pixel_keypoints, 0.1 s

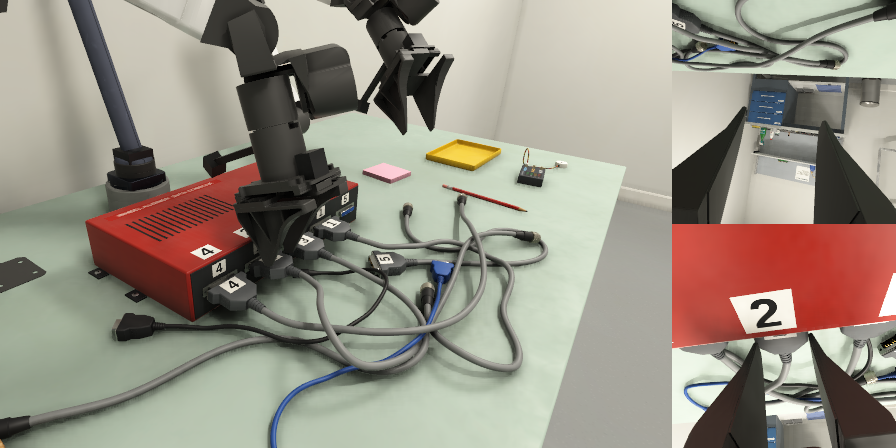R -72 32 548, 22 94 25, 52 -33 78, 38. L 135 -166 756, 38 87 -31, 86 -20 47, 57. Camera 334, 5 -89 -44

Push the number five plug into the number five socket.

R432372489453528498474502491 L550271500595349498562356501
